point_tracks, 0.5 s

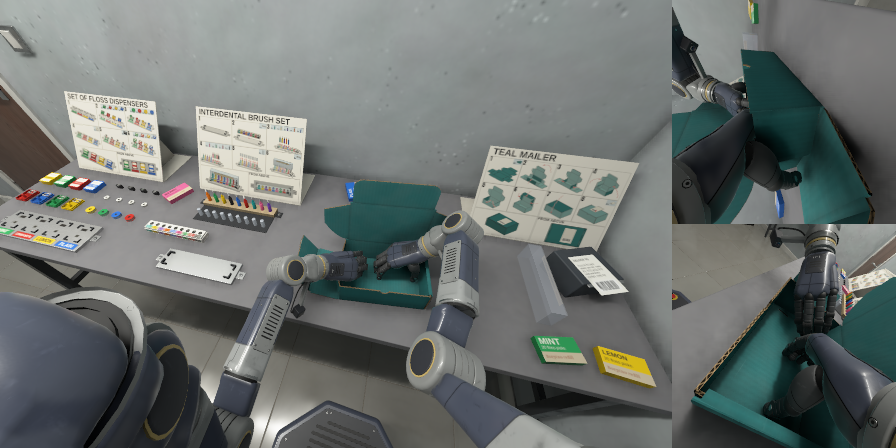R 172 152 734, 0 67 75, -99 -9 7, 79, tips 16 -1 125, 21 94 125, 5 93 124, -12 94 122, -27 94 107. L 29 119 744, 13 -7 99, -98 -14 12, 57, tips 16 -9 125, 21 -81 125, 4 -82 125, -12 -82 121, -28 -85 109. Base. Camera 662, 0 -67 -74
0: (403.4, 251.3, 0.644)
1: (412.4, 277.4, 0.730)
2: (377.6, 273.8, 0.737)
3: (0.016, -0.001, 0.125)
4: (0.021, 0.094, 0.125)
5: (0.005, 0.093, 0.124)
6: (-0.012, 0.094, 0.122)
7: (-0.027, 0.094, 0.107)
10: (340.5, 274.7, 0.626)
11: (331.8, 261.7, 0.749)
12: (358.0, 265.8, 0.740)
13: (0.016, -0.009, 0.125)
14: (0.021, -0.081, 0.125)
15: (0.004, -0.082, 0.125)
16: (-0.012, -0.082, 0.121)
17: (-0.028, -0.085, 0.109)
base: (0.000, 0.000, 0.000)

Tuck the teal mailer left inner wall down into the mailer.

0: (402.8, 254.8, 0.654)
1: (409.3, 280.2, 0.740)
2: (380.0, 277.1, 0.747)
3: (0.015, 0.005, 0.125)
4: (0.021, 0.092, 0.125)
5: (0.004, 0.092, 0.125)
7: (-0.027, 0.095, 0.107)
10: (340.3, 254.6, 0.563)
11: (328.8, 250.8, 0.686)
12: (356.9, 253.4, 0.680)
13: (0.016, -0.011, 0.125)
14: (0.021, -0.082, 0.125)
16: (-0.012, -0.082, 0.122)
